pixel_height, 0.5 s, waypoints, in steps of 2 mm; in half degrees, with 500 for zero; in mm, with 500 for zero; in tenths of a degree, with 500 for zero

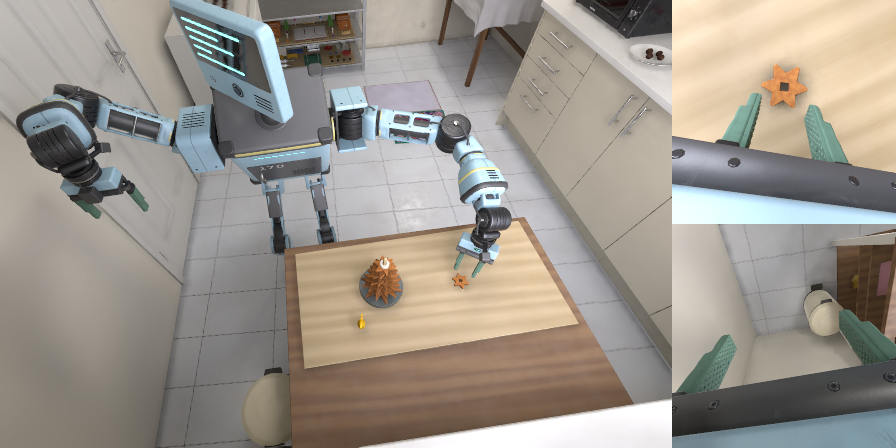R -581 617 497, 0 100 0, 99 0 16, 110. L 377 952 473, -17 94 -29, -87 -1 50, 48. Base. Camera 1769, -4 82 57, 100 5 0

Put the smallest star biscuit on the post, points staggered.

R119208576 L462272394500500500500 B500500500
